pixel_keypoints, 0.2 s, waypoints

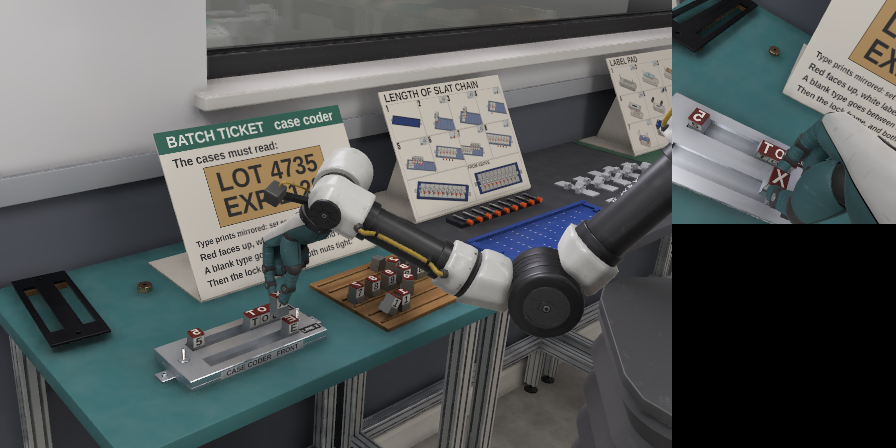R -88 106 1161, -12 98 16, -61 -21 77, 5, tips 15 33 124, 15 61 125, 7 45 63, -11 43 56, -22 42 51. Base. Camera 637, 5 -92 -38

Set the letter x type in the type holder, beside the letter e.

R448511505444628506437622502t502519493i503480492m500500500r500500500l500500500 B500500500
